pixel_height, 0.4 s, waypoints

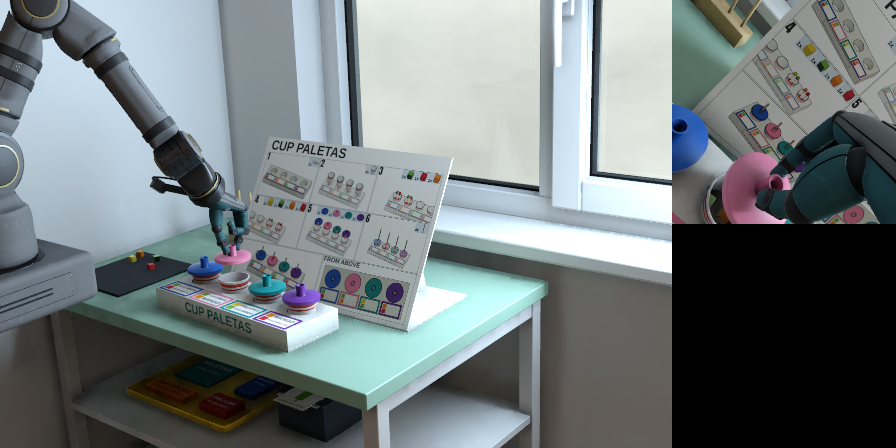R -213 520 1622, 0 100 0, 68 0 73, 4, tips 13 26 105, 13 50 105, 5 37 57. Base. Camera 640, -2 29 96, 100 6 0

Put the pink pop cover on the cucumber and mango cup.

R232261089500500500496t500505499i501496499m500500500 B500500500
